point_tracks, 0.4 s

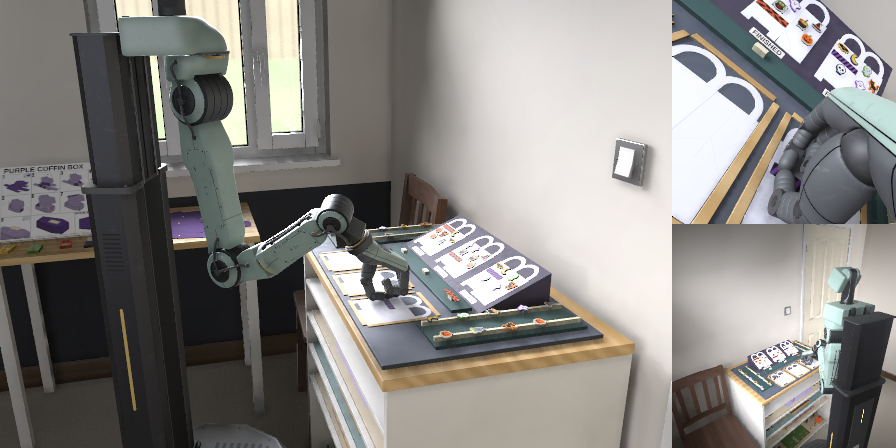R 117 181 1450, 2 95 30, 96 -10 26, 0, tips 22 46 129, 25 64 131, 8 53 90, -13 49 79. Base. Camera 619, -2 -95 -30
0: (384.6, 251.8, 1.415)
1: (380.5, 300.3, 1.448)
2: (388.4, 299.1, 1.453)
3: (0.022, 0.046, 0.129)
4: (0.025, 0.064, 0.131)
5: (0.008, 0.053, 0.090)
6: (-0.013, 0.049, 0.079)
base: (0.000, 0.000, 0.000)

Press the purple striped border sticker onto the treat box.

0: (384.7, 251.2, 1.413)
1: (380.3, 299.7, 1.446)
2: (388.3, 298.6, 1.452)
3: (0.022, 0.048, 0.128)
4: (0.026, 0.061, 0.130)
5: (0.008, 0.053, 0.086)
6: (-0.014, 0.049, 0.077)
